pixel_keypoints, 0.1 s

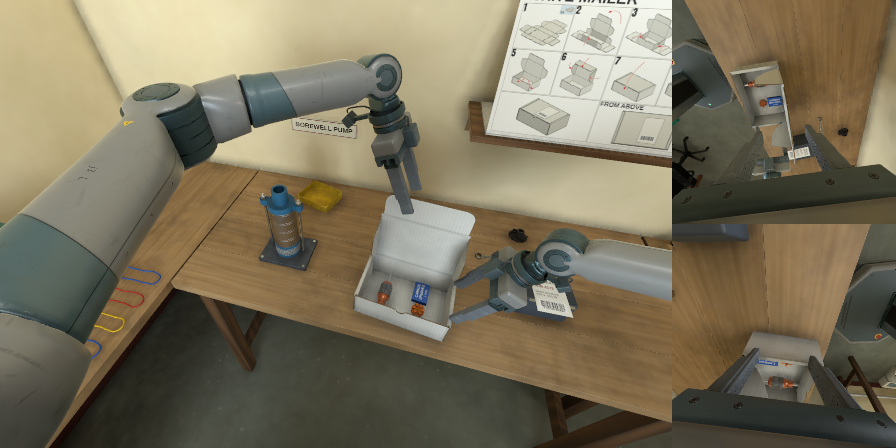R 297 185 728, -41 52 75, -37 66 -66, 90. L 166 -61 664, 37 75 54, 37 -66 66, 76. Base. Camera 728, 0 -71 -71

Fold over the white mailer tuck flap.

R658588515622591513617646514 L559401534576452529567491532 B500500500
